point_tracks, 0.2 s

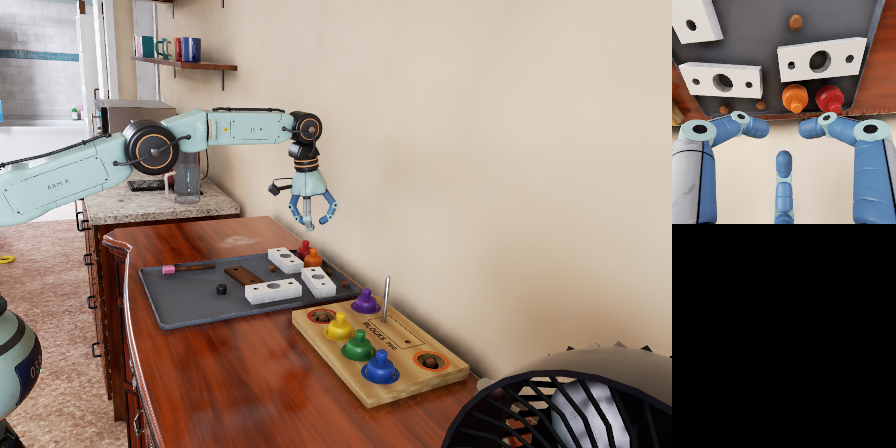R -58 6 1288, 8 93 36, 11 -36 92, 34, tips 0 -25 133, 22 13 132, -22 13 132. Base. Camera 1480, 6 -95 -30
0: (307.2, 179.8, 1.245)
1: (310.3, 229.3, 1.263)
2: (313.5, 221.4, 1.313)
3: (0.000, -0.025, 0.133)
4: (0.022, 0.013, 0.132)
5: (-0.022, 0.013, 0.132)
base: (0.000, 0.000, 0.000)

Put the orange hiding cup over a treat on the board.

0: (307.5, 188.2, 1.261)
1: (310.5, 236.9, 1.281)
2: (315.3, 228.3, 1.331)
3: (0.000, -0.026, 0.133)
4: (0.022, 0.013, 0.133)
5: (-0.023, 0.013, 0.132)
